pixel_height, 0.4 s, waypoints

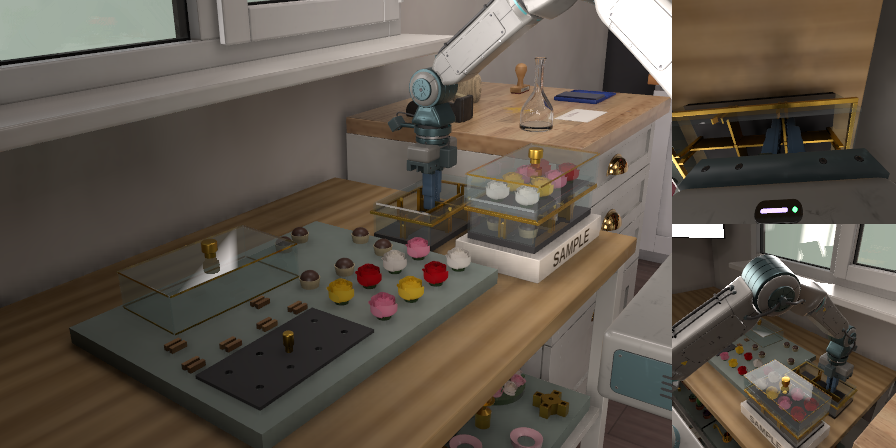R 170 443 1285, 0 100 0, 61 1 79, 8. Base. Camera 480, -1 35 94, 100 4 0

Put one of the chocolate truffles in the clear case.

R431196047500500500506 B500500500
